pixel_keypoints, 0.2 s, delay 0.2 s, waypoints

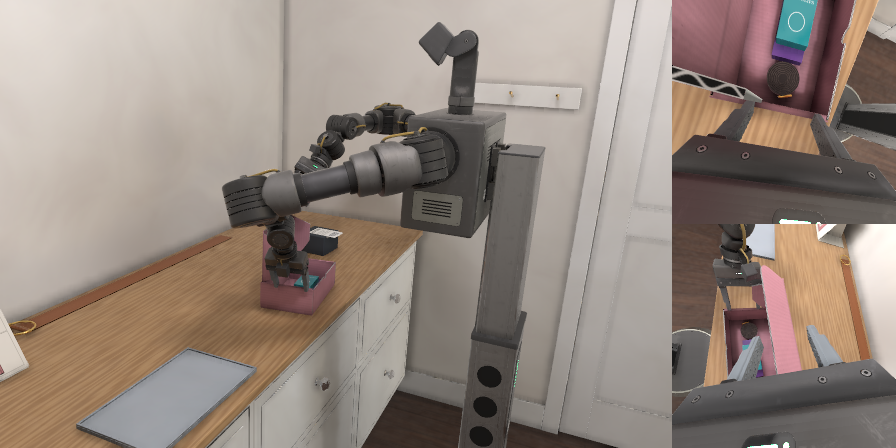R -119 -84 1693, -50 80 -33, -86 -49 11, 62. L -128 174 1579, 8 75 66, 97 11 -23, 80. Base. Camera 708, 4 -96 -28

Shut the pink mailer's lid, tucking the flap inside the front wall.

R465410501467464498442456503 L449547501473596500437588502 B500500500
